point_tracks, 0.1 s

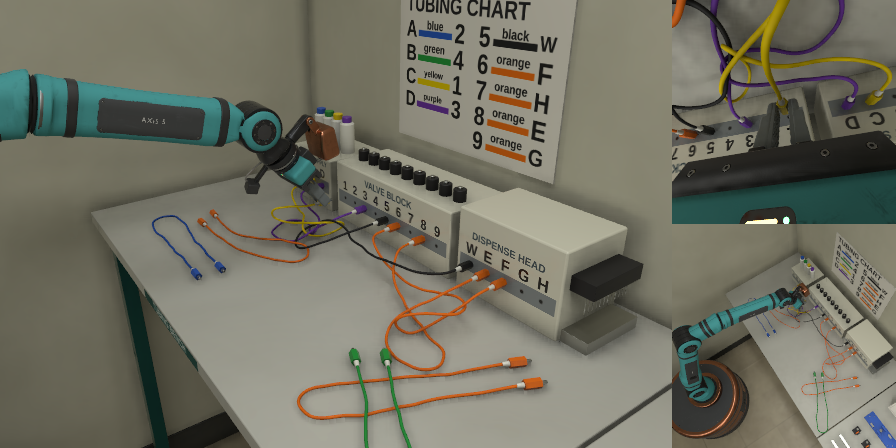R -31 -54 1237, 54 56 63, -55 -33 77, 13. Camera 1384, -3 -91 -42
0: (286.1, 160.8, 1.162)
1: (324.3, 199.5, 1.224)
2: (315.8, 194.7, 1.250)

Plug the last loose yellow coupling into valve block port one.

0: (288.3, 162.8, 1.166)
1: (324.5, 200.0, 1.234)
2: (319.3, 197.1, 1.249)
